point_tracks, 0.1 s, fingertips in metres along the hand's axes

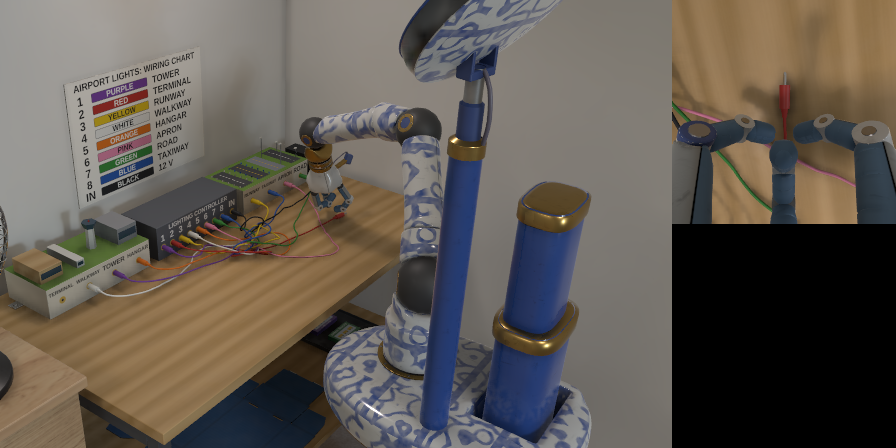R -15 -35 2064, 15 73 67, 25 63 -74, 19, tips 0 -18 133, 16 9 133, 14 -8 101. Base. Camera 960, 4 -89 -46
0: (322.2, 174.0, 1.984)
1: (327.6, 205.1, 2.079)
2: (331.2, 214.2, 2.050)
3 thumb: (0.000, -0.018, 0.133)
4 index: (0.016, 0.009, 0.133)
5 middle: (0.014, -0.008, 0.101)
base: (0.000, 0.000, 0.000)

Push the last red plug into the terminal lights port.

0: (322.2, 174.0, 1.984)
1: (327.4, 204.7, 2.080)
2: (331.4, 214.5, 2.049)
5 middle: (0.017, -0.010, 0.095)
